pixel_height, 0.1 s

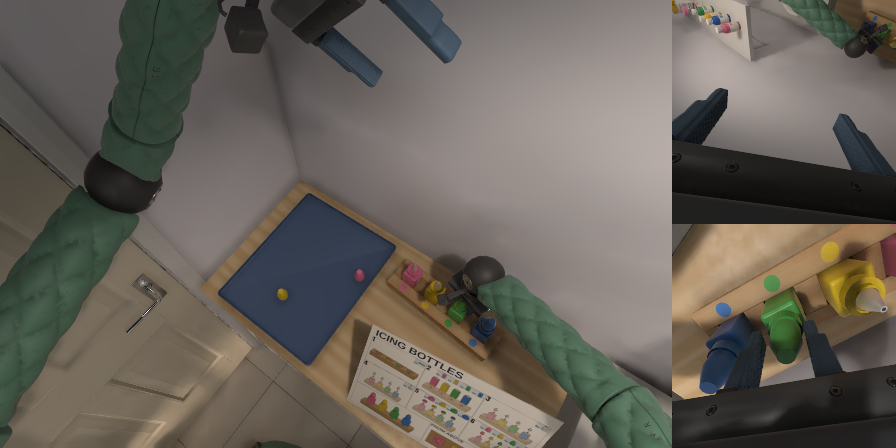R 275 1045 331, 0 100 1, -55 0 84, 41. L 47 257 323, 72 67 -18, -48 68 55, 110. Base. Camera 1169, -5 87 49, 100 6 0

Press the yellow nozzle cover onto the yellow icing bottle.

R462303125500500500500 L401060911 B500500500
